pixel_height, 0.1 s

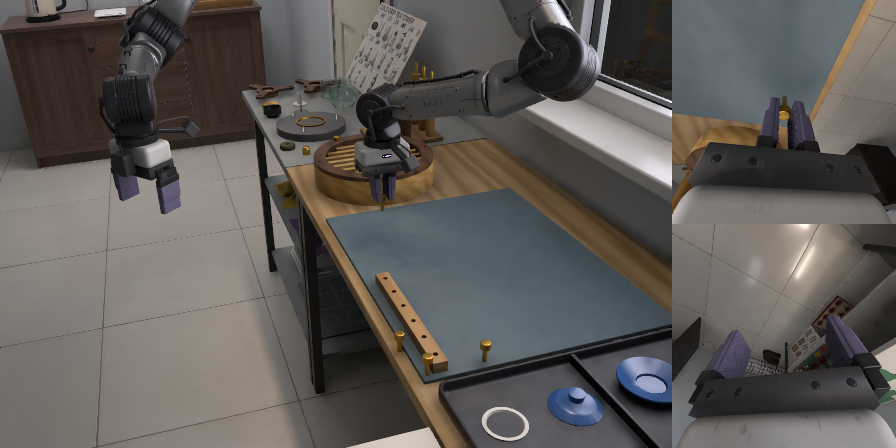R -341 471 1024, 0 100 0, 83 0 -56, 94. L 68 550 1174, 0 100 0, -96 0 -28, 14. Base. Camera 669, -2 46 89, 100 4 0

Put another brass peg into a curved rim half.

R148196198 L368179125500500500486 B500500500
